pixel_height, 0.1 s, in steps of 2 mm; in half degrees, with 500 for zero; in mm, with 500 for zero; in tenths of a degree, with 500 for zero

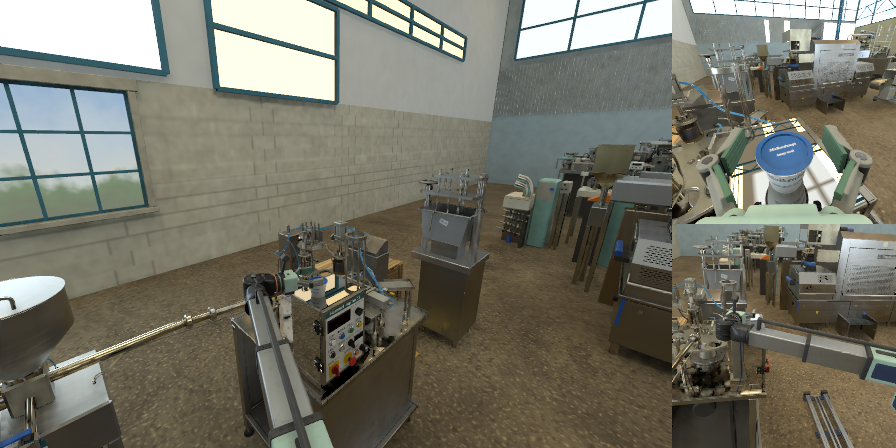R -70 482 956, 89 3 45, 45 0 -89, 92. Base. Camera 1752, 0 29 96, 100 0 0

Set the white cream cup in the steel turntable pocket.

R316275634500500500500 B500500500
